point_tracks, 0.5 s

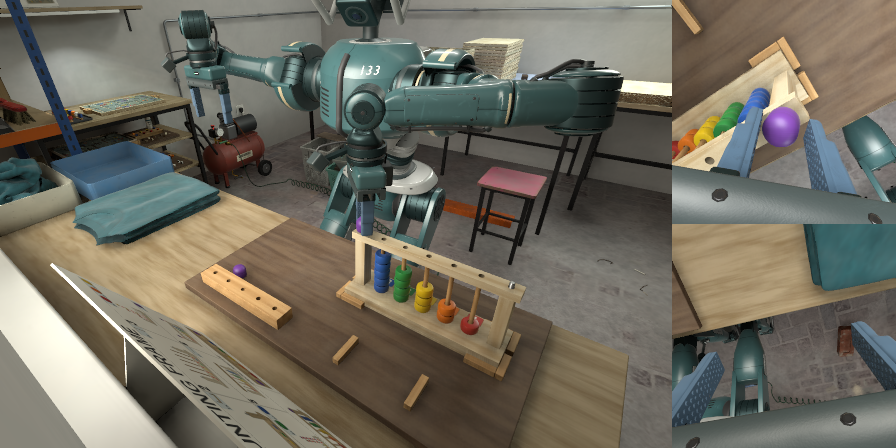R -323 -288 960, 3 85 52, -79 -30 53, 110. L 52 -3 669, 3 85 52, -12 -52 85, 37. Base. Camera 530, -3 -85 -52
0: (202.8, 65.1, 0.897)
1: (228.3, 117.7, 0.925)
2: (198.3, 110.7, 0.994)
10: (364.4, 160.0, 0.606)
11: (360.6, 213.7, 0.693)
12: (366.4, 229.6, 0.645)
base: (0.000, 0.000, 0.000)

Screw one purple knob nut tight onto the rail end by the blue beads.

0: (202.8, 65.0, 0.896)
1: (228.3, 117.6, 0.925)
2: (198.3, 110.6, 0.994)
10: (364.3, 159.9, 0.606)
11: (351.7, 216.2, 0.685)
12: (375.6, 226.7, 0.652)
